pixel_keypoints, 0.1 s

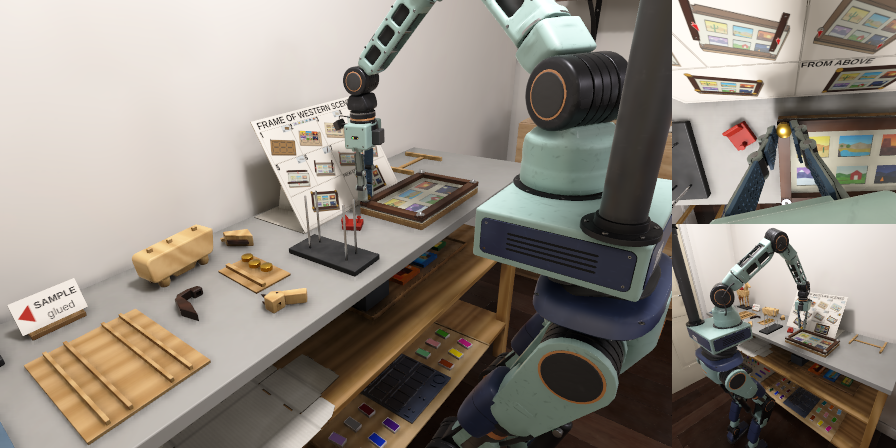R 78 -87 1179, 6 91 41, 47 -39 79, 24. Base. Camera 477, -6 -91 -41

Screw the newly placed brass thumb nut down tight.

R527382500525450511531448490 B500500500
